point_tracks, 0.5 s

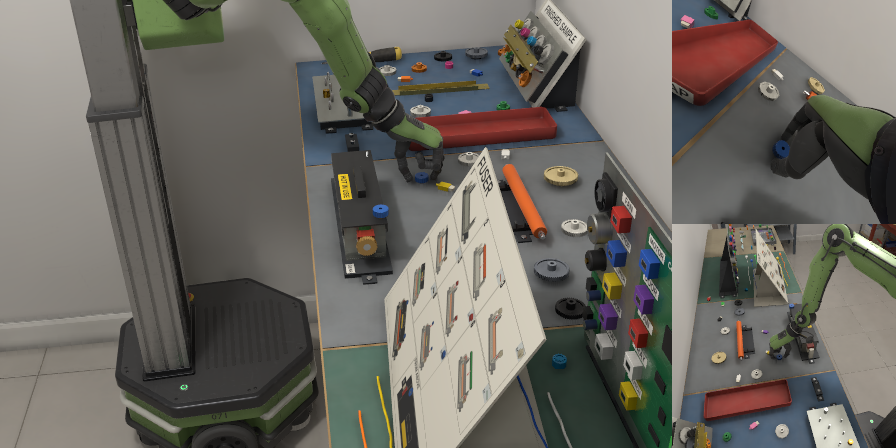R 165 -96 1687, 7 85 53, 100 -9 2, 19, tips 15 23 124, 15 71 125, 6 43 74, -10 40 66. Base. Camera 843, -6 -84 -53
0: (419.4, 116.8, 1.623)
1: (410.1, 174.3, 1.687)
2: (430.4, 172.5, 1.687)
3: (0.015, 0.023, 0.124)
4: (0.015, 0.071, 0.125)
5: (0.006, 0.043, 0.074)
6: (-0.010, 0.040, 0.066)
base: (0.000, 0.000, 0.000)

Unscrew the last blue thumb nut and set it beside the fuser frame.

0: (419.1, 93.4, 1.599)
1: (410.1, 152.6, 1.662)
2: (430.8, 150.5, 1.663)
